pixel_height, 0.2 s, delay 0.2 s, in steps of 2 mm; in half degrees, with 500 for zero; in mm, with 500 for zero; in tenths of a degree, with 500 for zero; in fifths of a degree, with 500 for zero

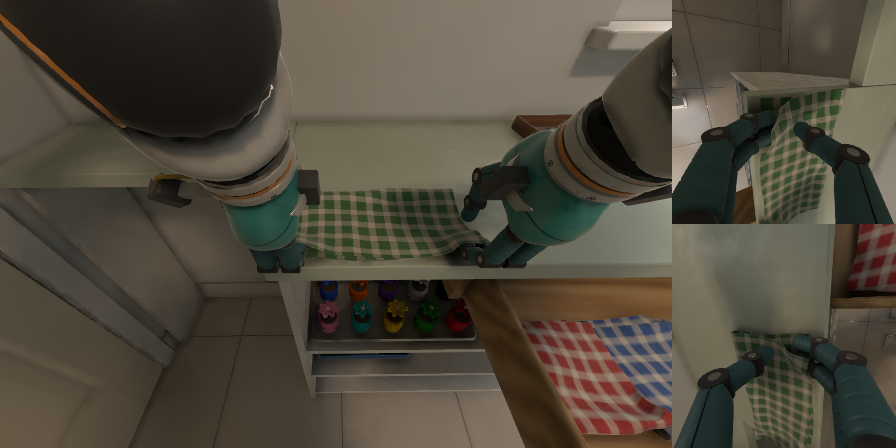R 167 215 216, 1 88 47, -1 47 -88, 20, tips 0 -19 145, 12 18 147, -12 17 147. L -55 217 210, 0 89 46, 1 -46 89, 19, tips 0 19 146, 12 -17 147, -12 -17 147. Base. Head 0 44. Camera 1044, 0 69 72, 100 0 0

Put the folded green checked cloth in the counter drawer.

R481241415497500500510t500495500i500505500m500505500 L286247414497500500510t500504500i500494500m500494500 B500500500
